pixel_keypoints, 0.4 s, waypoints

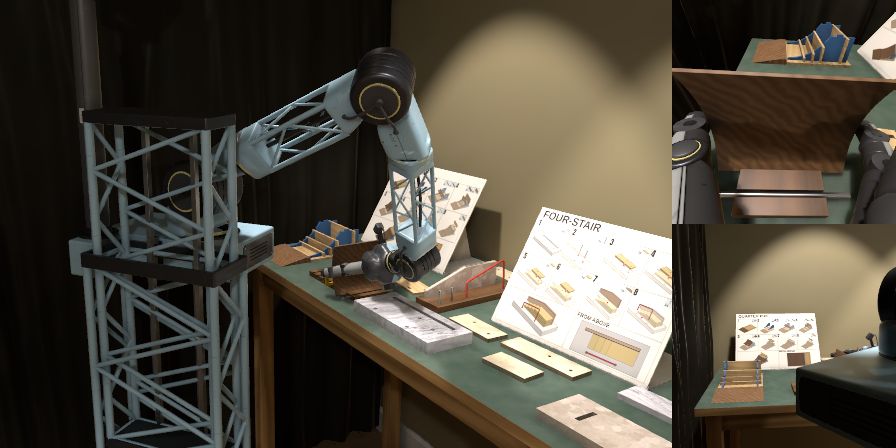R 62 114 1935, -46 12 88, 88 -12 47, 152, tips 0 -94 176, 30 124 157, 0 91 177, -30 120 161. Camera 1505, 1 -97 -25

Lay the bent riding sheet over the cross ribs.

R545558500495570501548556499t500504502i500497502m500492503r500503497
